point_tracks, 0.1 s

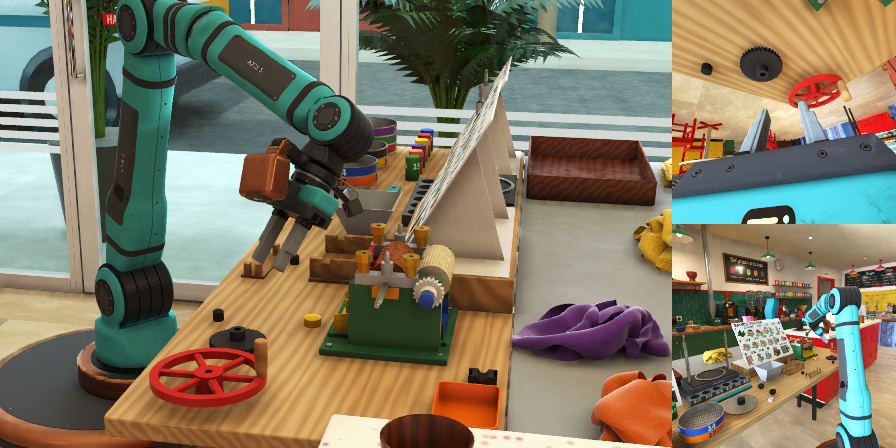R -97 51 1494, -47 87 -14, 64 22 -74, 40. Base. Camera 1414, 1 -96 -30
0: (307.5, 187.5, 1.511)
1: (258.0, 252.5, 1.517)
2: (281.8, 262.5, 1.472)
base: (0.000, 0.000, 0.000)

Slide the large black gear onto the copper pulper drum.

0: (281.0, 213.5, 1.550)
1: (228.2, 274.0, 1.528)
2: (256.6, 282.8, 1.491)
